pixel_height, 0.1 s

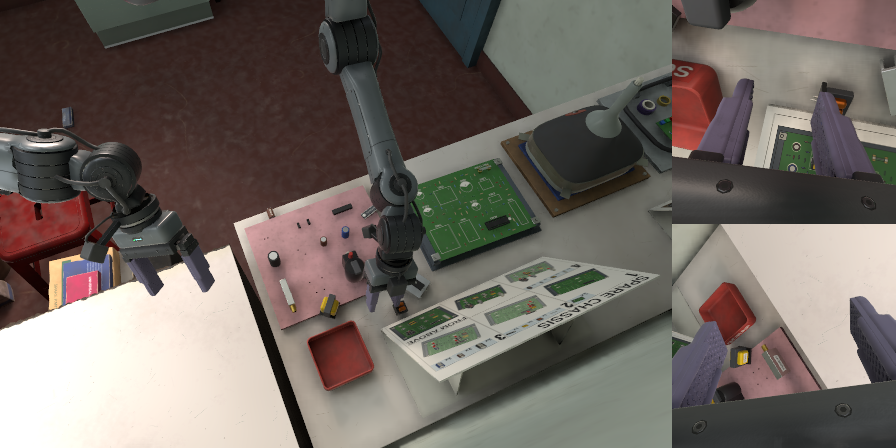R -258 699 234, 28 80 -52, -93 36 5, 94. L 98 924 270, -7 94 -33, 95 16 26, 45. Base. Camera 970, 0 90 44, 100 0 0

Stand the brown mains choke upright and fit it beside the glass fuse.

R179282271 L387300045495498493500 B500500500
